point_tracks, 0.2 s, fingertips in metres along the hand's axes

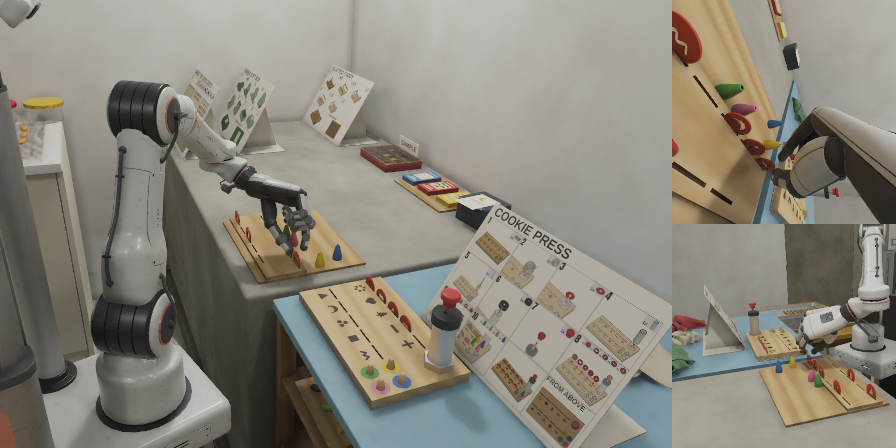R -99 52 1326, 28 95 -16, 93 -22 31, 5, tips 22 48 177, 22 85 179, 9 62 106, -14 58 94, -30 56 85. Base. Camera 1520, 6 -90 -44
0: (282.3, 198.4, 1.345)
1: (290.2, 245.2, 1.322)
2: (299.8, 242.9, 1.330)
3 thumb: (0.022, 0.048, 0.177)
4 index: (0.022, 0.085, 0.179)
5 middle: (0.009, 0.062, 0.106)
6 ring: (-0.014, 0.058, 0.094)
7 little: (-0.030, 0.056, 0.085)
base: (0.000, 0.000, 0.000)

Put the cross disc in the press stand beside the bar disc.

0: (282.3, 203.8, 1.352)
1: (291.2, 250.3, 1.330)
2: (298.8, 248.4, 1.336)
3 thumb: (0.022, 0.053, 0.177)
4 index: (0.023, 0.079, 0.179)
6 ring: (-0.014, 0.058, 0.093)
7 little: (-0.030, 0.056, 0.084)
